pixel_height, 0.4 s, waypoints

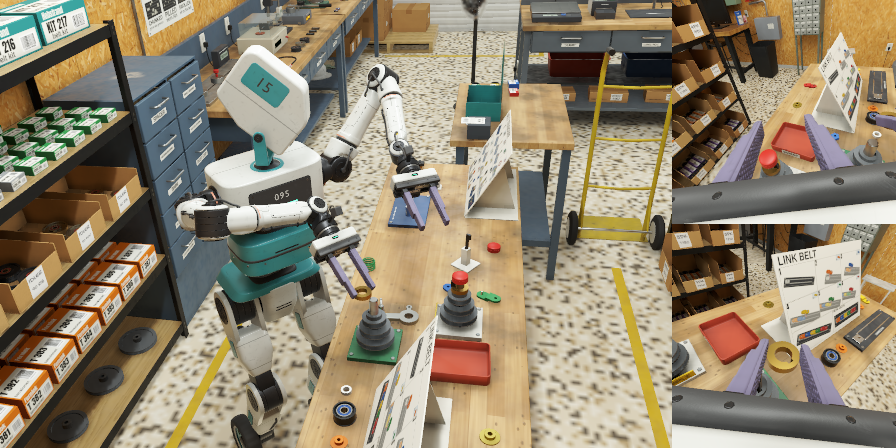R 3 979 1306, 46 53 -71, -84 0 -54, 46. L 205 879 1452, 26 42 -87, -96 0 -29, 60. Base. Camera 1203, -3 51 86, 100 7 0

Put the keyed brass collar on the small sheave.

R371289194500499499492 L432221326500500500500 B500500500
